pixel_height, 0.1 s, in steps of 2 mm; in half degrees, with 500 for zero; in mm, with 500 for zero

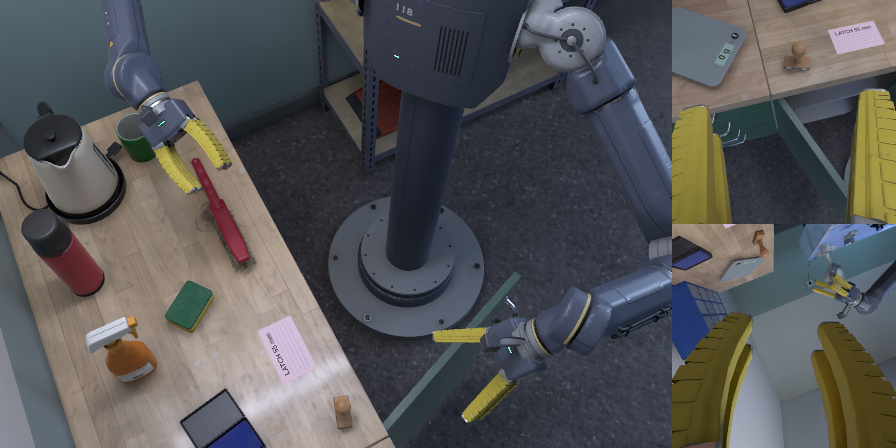R -258 1075 676, 60 36 -72, 78 -46 43, 55. L 176 1142 314, -73 66 -17, -30 -8 95, 110. Camera 2194, -2 88 47, 100 2 0

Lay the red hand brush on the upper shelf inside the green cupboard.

R207191547506510484499 L452376526
